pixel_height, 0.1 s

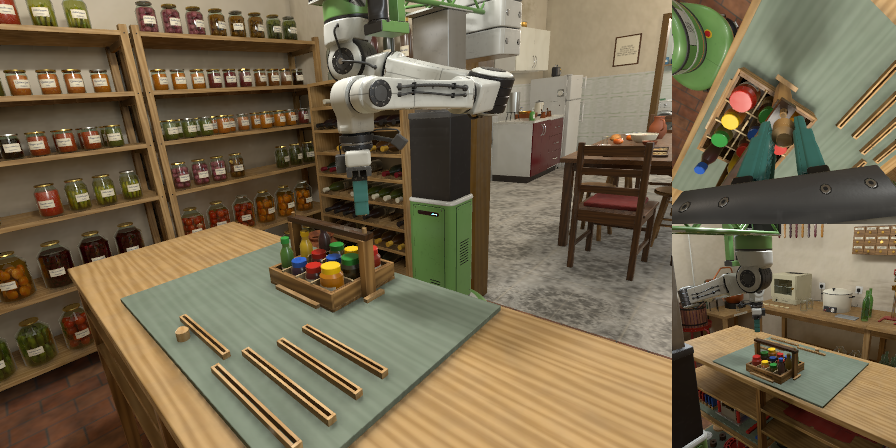R 36 205 779, 0 100 0, -5 0 -100, 25. Base. Camera 430, -3 29 96, 100 9 0

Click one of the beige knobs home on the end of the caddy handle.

R361208221500500500476 B500500500
